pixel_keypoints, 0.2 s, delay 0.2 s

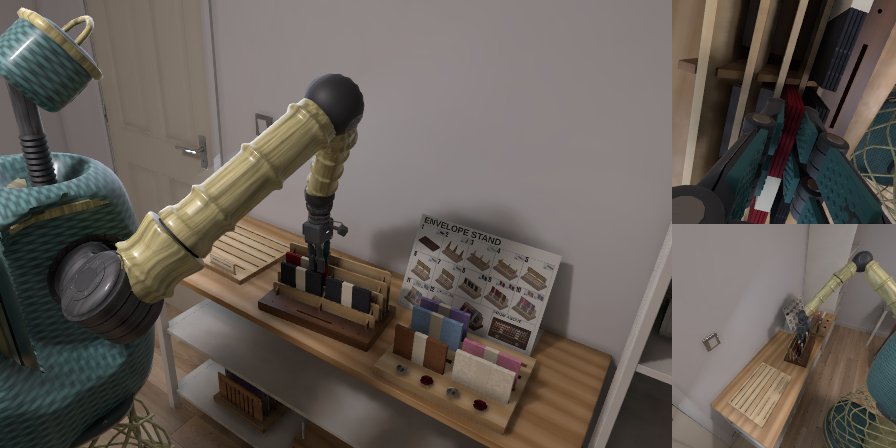R -52 120 1524, -2 89 45, -50 38 -78, 12. Base. Camera 1744, 3 -89 -45

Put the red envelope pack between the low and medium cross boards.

R482505501486554504478564498 B500500500
